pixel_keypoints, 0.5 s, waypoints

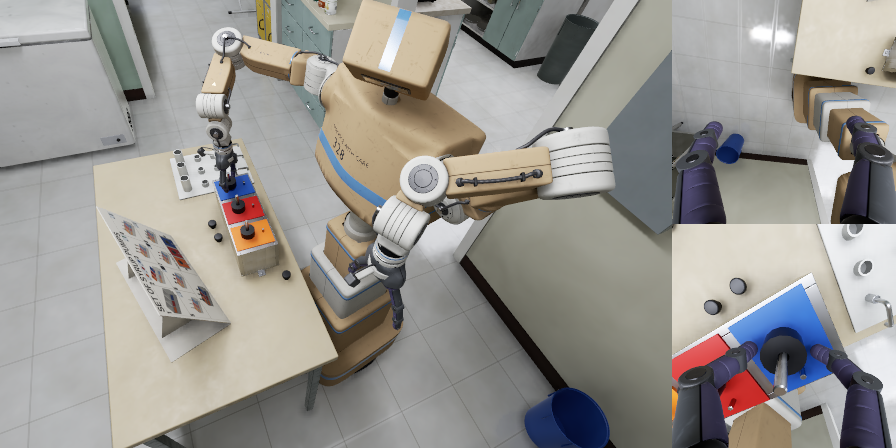R -379 -150 1270, -10 62 78, 12 -77 63, 55, tips 0 -36 146, 0 36 146. L 78 145 731, -10 62 78, -57 -68 47, 126, tips 0 74 146, 0 -74 147. Base. Camera 1093, 10 -62 -78

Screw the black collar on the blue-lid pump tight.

R389397500400442512387430489t500505500i500495500 L549557500516565500560646500t500500500 B500500500
